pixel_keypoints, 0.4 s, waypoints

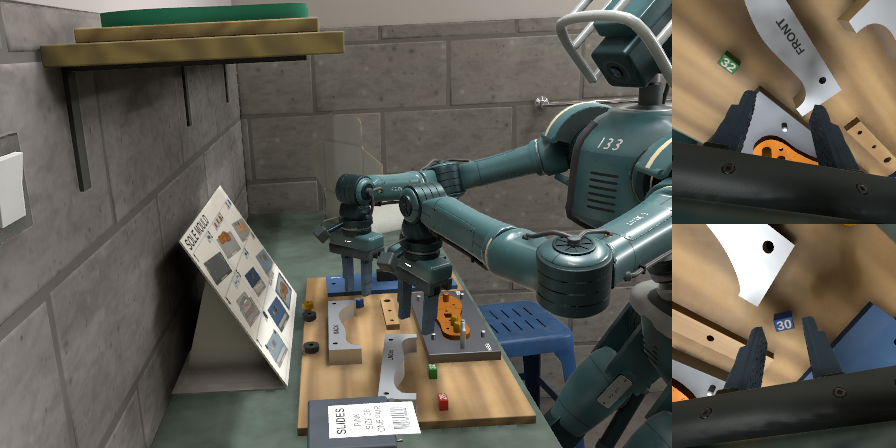R 45 132 1375, 4 96 26, -74 -15 66, 35. L 135 161 1118, -1 93 36, -54 -31 78, 52. Base. Camera 547, -5 -96 -26

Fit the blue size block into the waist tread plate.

R519512500531598500511590500 L560557482540655461582663489 B500500500
